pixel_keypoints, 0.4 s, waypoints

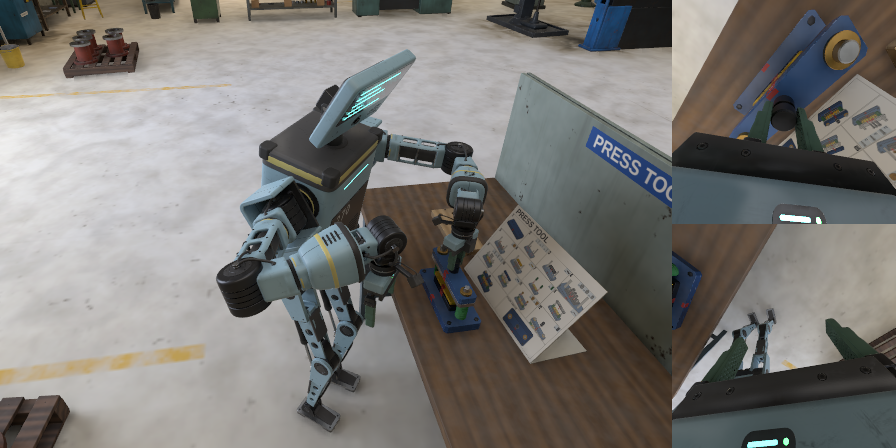R 107 193 1032, 1 80 60, -46 54 -71, 110. L 379 125 1366, 0 80 60, 77 -38 51, 31. Base. Camera 1087, 0 -80 -60

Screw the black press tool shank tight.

R546563500 L624513500623550503611564497 B500500500
